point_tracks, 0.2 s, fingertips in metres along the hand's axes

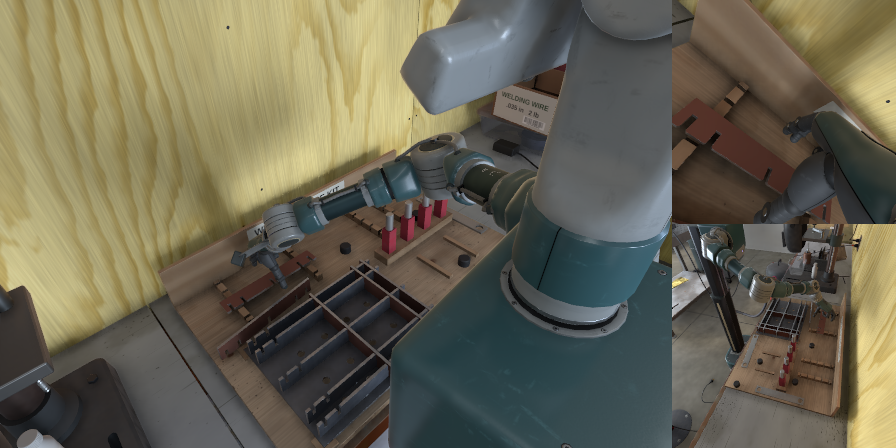R -160 115 980, 12 75 65, -67 -42 62, 96, tips 16 -11 123, 23 104 125, 6 100 125, -10 40 66, -22 39 60. Base. Camera 749, -6 -78 -62
0: (256.1, 233.9, 0.903)
1: (282.6, 283.1, 0.944)
2: (255.3, 259.2, 1.016)
3 thumb: (0.016, -0.011, 0.123)
4 index: (0.023, 0.104, 0.125)
5 middle: (0.006, 0.100, 0.125)
6 ring: (-0.010, 0.040, 0.066)
7 little: (-0.022, 0.039, 0.060)
base: (0.000, 0.000, 0.000)

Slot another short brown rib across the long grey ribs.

3 thumb: (0.015, -0.012, 0.123)
4 index: (0.024, 0.106, 0.124)
5 middle: (0.006, 0.106, 0.125)
6 ring: (-0.010, 0.041, 0.066)
7 little: (-0.021, 0.040, 0.059)
